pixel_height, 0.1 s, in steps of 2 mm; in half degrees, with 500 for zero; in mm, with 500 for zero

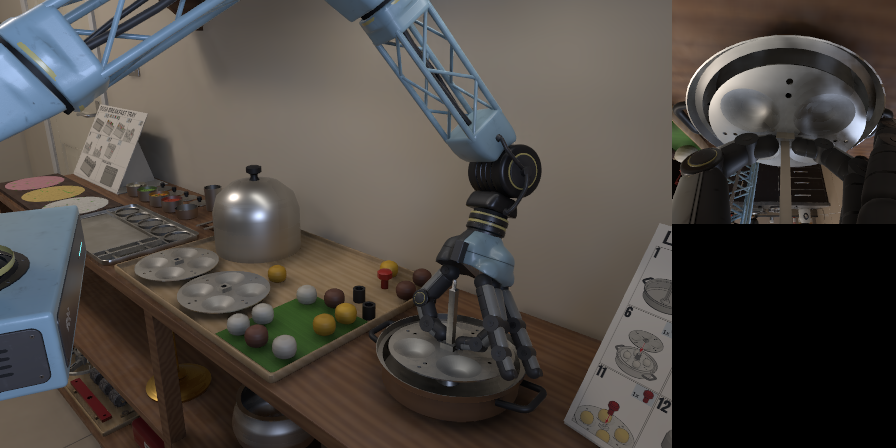R 168 443 694, -32 88 -35, 71 -2 -71, 14, tips 0 -18 157, 30 120 161, 0 19 159, -30 109 169. Camera 1328, 0 34 94, 100 1 0

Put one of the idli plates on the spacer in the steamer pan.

R449343443500500501498r500501500
